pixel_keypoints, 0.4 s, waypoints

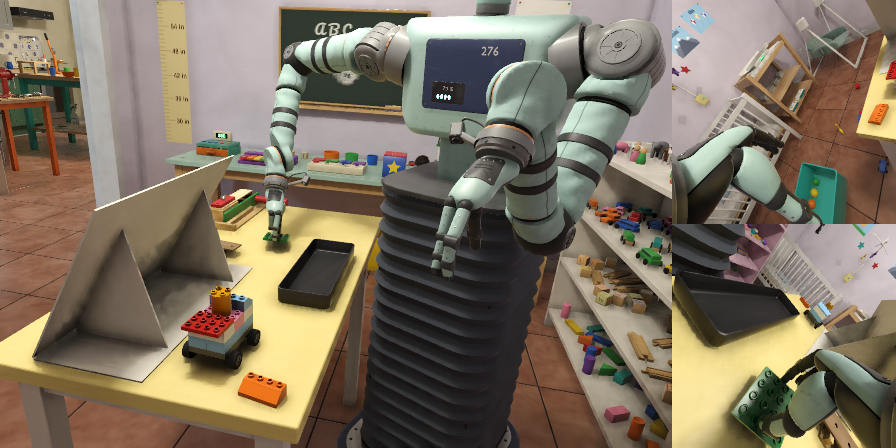R -155 26 1158, -5 94 33, -5 33 -94, 30, tips 13 10 105, 13 68 106, 5 38 53. L 143 35 514, -5 94 33, 61 -23 75, 81, tips 13 10 103, 18 -89 104, 3 -90 105. Base. Camera 457, 5 -94 -33

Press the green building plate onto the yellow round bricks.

R440442494442505489439512501t501511499i501489499m500500500 L637390500 B500500500
